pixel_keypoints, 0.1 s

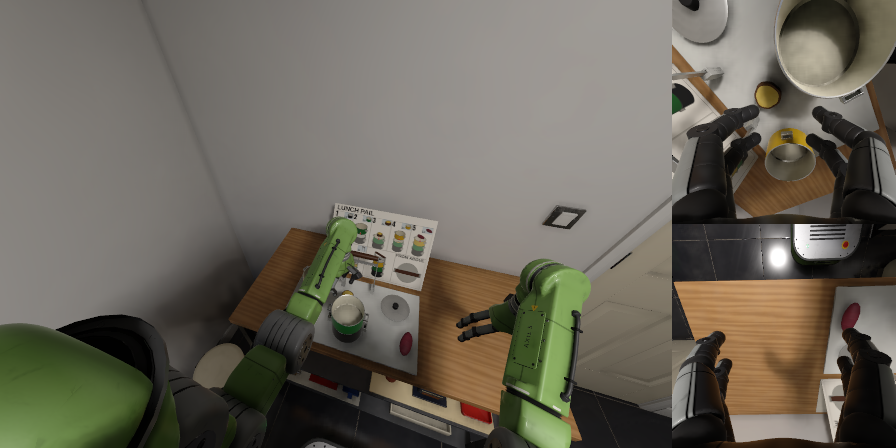R 407 302 585, 0 76 65, -96 -19 22, 126, tips 18 -74 147, 18 74 147, -18 74 147, -18 -74 147. L 15 213 804, 0 76 64, -77 41 -49, 59, tips 19 39 147, 18 -36 147, -18 -36 147, -18 35 147. Base. Camera 829, 0 -76 -65

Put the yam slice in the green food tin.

R678637500685683500624658500i500500500 L507560529499598535513584522t500498500i500501500m500501500r500499500 B500500500
